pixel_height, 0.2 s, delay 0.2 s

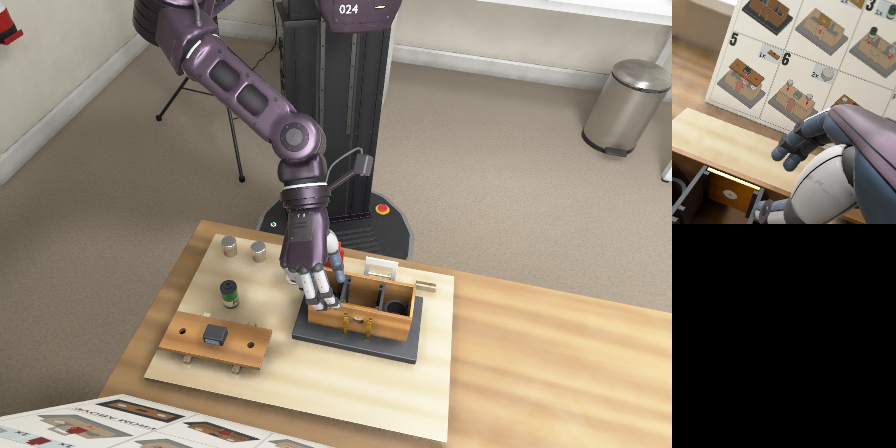R 19 540 391, 39 91 -17, -28 -6 -96, 35, tips 12 16 105, 20 63 106, 6 63 106, -8 34 55, -18 33 50. Camera 649, 3 73 69, 100 -4 0

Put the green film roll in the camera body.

R255268105504524499501t500499500i500500500m500500500r500500500l500500500
